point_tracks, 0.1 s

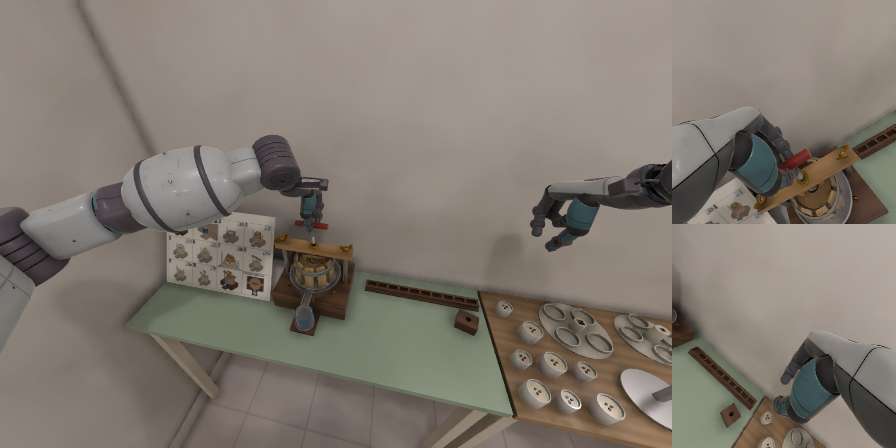R 454 26 520, -1 78 62, 1 -62 78, 11, tips 22 36 153, 23 80 155, 8 54 93. L -71 -5 698, 1 81 59, -23 57 -79, 12, tips 21 -40 153, 34 -73 154, 9 -73 154. Base. Head 6 38. Camera 747, 0 -79 -62
0: (581.2, 186.4, 0.445)
1: (550.2, 240.0, 0.508)
2: (540.6, 230.5, 0.532)
3: (0.022, 0.036, 0.153)
4: (0.023, 0.080, 0.155)
5: (0.008, 0.054, 0.093)
10: (307.2, 183.7, 0.628)
11: (308.7, 224.4, 0.686)
12: (312.1, 218.1, 0.711)
13: (0.021, -0.040, 0.153)
14: (0.034, -0.073, 0.154)
15: (0.009, -0.073, 0.154)
base: (0.000, 0.000, 0.000)
head: (0.106, 0.667)

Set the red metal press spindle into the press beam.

0: (581.2, 186.5, 0.445)
1: (550.3, 240.1, 0.507)
2: (540.6, 230.5, 0.532)
3: (0.021, 0.035, 0.153)
10: (307.7, 185.0, 0.631)
11: (309.8, 224.3, 0.693)
12: (311.9, 220.4, 0.709)
13: (0.024, -0.063, 0.145)
14: (0.031, -0.062, 0.150)
15: (0.008, -0.062, 0.149)
